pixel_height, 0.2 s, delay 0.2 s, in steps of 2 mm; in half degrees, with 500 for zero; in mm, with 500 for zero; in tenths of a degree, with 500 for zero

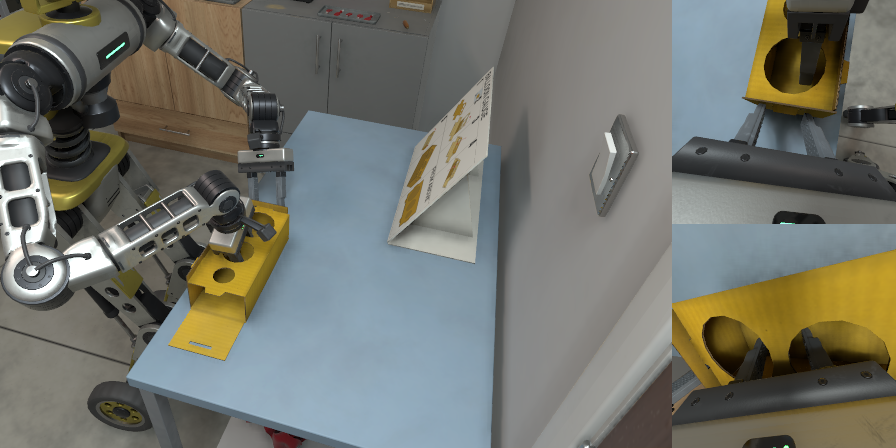R -150 714 739, 11 94 33, -21 34 -92, 48. L -108 672 832, 8 80 -59, -93 28 25, 51. Base. Camera 1537, 4 65 76, 100 -6 0

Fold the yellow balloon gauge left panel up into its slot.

R243251409501500500502 L267205432500500500500 B500500500
